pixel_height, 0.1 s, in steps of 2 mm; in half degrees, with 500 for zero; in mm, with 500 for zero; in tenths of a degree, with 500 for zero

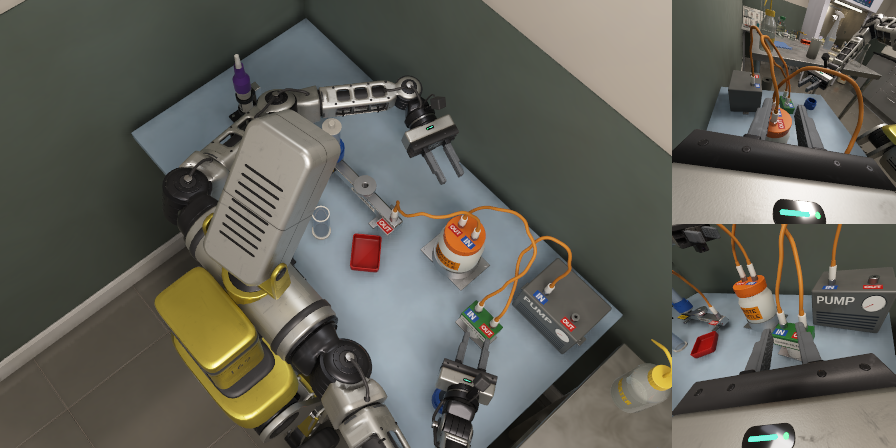R 299 1423 386, 33 25 91, 94 0 -34, 32. L 251 1307 722, 43 18 -89, -90 0 -43, 32. Base. Camera 2343, 0 91 42, 100 0 0

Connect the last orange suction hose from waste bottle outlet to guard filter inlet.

R474340475500500500500 L448166524500500500500 B500500500
